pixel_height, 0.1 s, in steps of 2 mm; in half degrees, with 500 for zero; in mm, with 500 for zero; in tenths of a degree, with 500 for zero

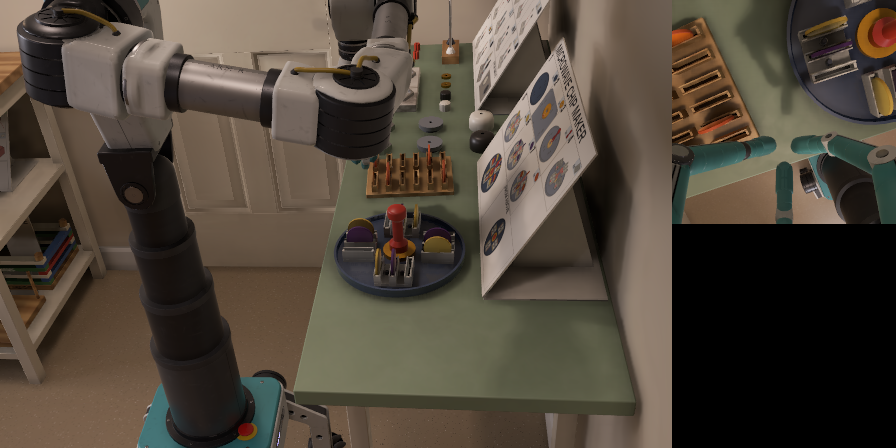R -14 708 1223, -1 100 0, -84 -1 -54, 16, tips 0 -15 200, 12 7 199, -12 8 200. Base. Camera 1680, -5 57 82, 100 9 0

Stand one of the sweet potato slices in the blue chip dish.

R367147483501526499501t500500500i499500500m500499500 B500500500
